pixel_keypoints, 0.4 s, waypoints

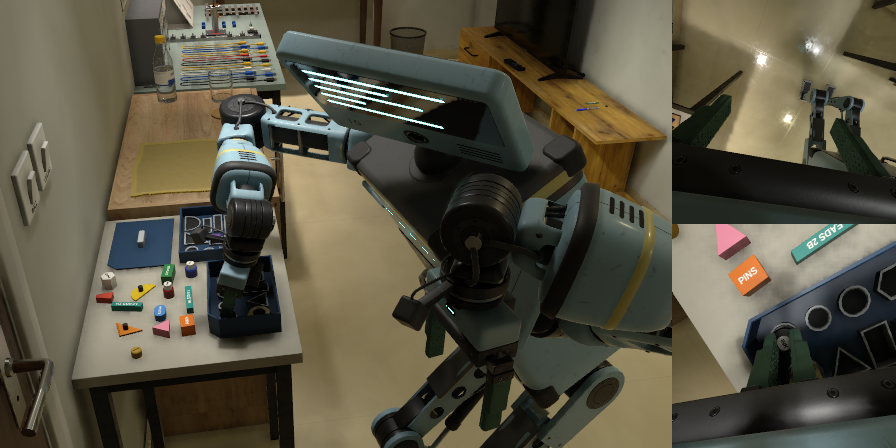R -207 160 1320, -26 82 51, 9 -51 86, 14. L 139 174 769, 0 86 52, -37 -48 80, 110. Base. Camera 1641, 0 -86 -52

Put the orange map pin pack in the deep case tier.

R403548499389635495394611504 L634602500
